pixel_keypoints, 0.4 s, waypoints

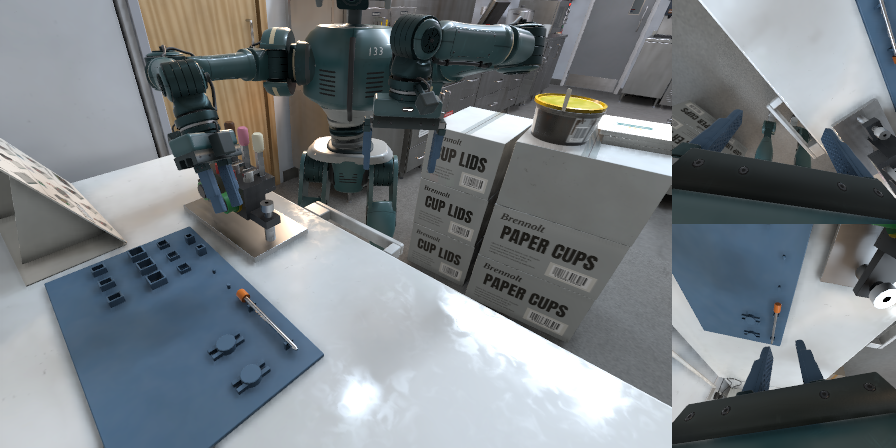R -191 -38 599, 29 94 20, 39 -31 87, 33. L 118 -114 640, -2 83 56, -100 -6 6, 110. Base. Camera 498, 2 -83 -56

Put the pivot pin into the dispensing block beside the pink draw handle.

R368483589382579586407561558 L570310500 B500500500
